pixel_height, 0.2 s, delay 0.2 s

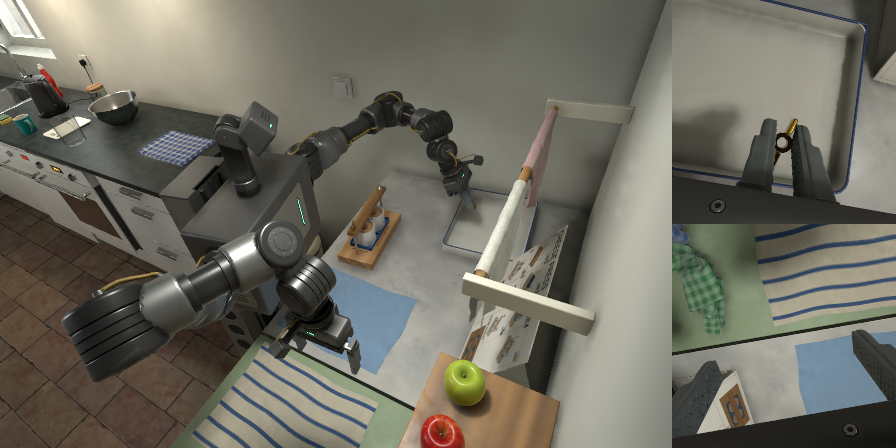R -118 695 414, 0 100 0, -87 0 49, 110. L 314 882 1027, 43 87 -25, -49 0 -87, 14. Base. Camera 1026, -10 66 75, 99 14 0

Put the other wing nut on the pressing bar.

R327353331 L481214144500509499496 B495500544
